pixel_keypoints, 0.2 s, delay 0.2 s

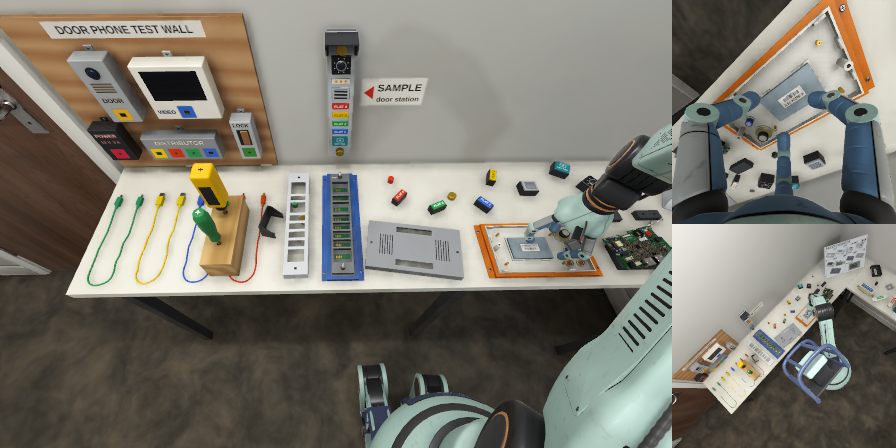R 491 37 685, 1 52 86, -39 -79 48, 62, tips 0 -39 147, 34 19 146, -34 19 146. Base. Camera 682, 0 -52 -85

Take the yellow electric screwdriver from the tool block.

R748480501726547498698500503t500500500i500500500m500501500 B496546500
